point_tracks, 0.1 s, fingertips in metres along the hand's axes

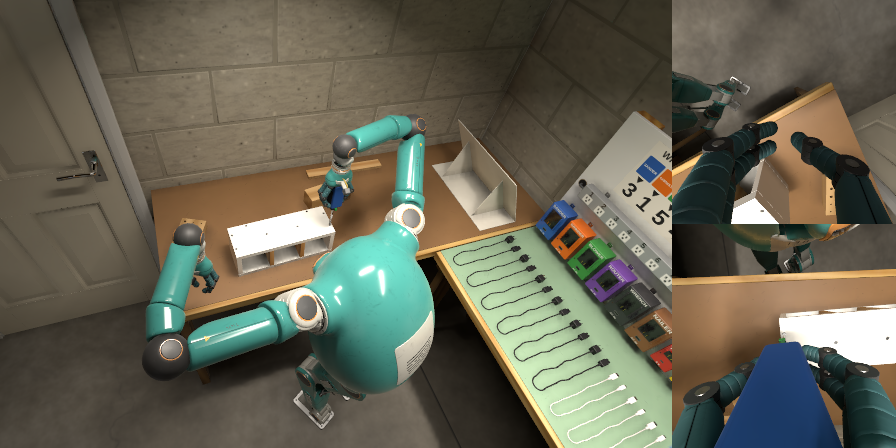R -5 -80 1339, -13 63 77, -92 21 -32, 35, tips 0 -26 145, 12 25 146, -12 27 146. L -399 180 1166, -13 63 77, -97 -24 3, 14, tips 0 16 146, 12 -15 147, -12 -15 147. Base. Camera 1234, 12 -63 -77
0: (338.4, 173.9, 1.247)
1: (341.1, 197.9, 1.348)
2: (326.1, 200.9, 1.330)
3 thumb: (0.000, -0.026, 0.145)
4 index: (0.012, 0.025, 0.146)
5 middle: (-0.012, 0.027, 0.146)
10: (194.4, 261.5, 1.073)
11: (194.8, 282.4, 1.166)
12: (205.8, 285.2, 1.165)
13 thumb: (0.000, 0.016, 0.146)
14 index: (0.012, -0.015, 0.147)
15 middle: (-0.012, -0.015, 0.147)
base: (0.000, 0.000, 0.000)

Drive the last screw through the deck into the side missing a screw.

0: (337.9, 176.4, 1.257)
1: (338.9, 200.7, 1.355)
2: (327.9, 202.9, 1.343)
3 thumb: (0.000, 0.009, 0.128)
4 index: (0.012, -0.003, 0.135)
5 middle: (-0.012, -0.003, 0.134)
10: (194.3, 261.2, 1.074)
11: (194.6, 282.1, 1.167)
12: (205.7, 285.0, 1.166)
15 middle: (-0.012, -0.015, 0.146)
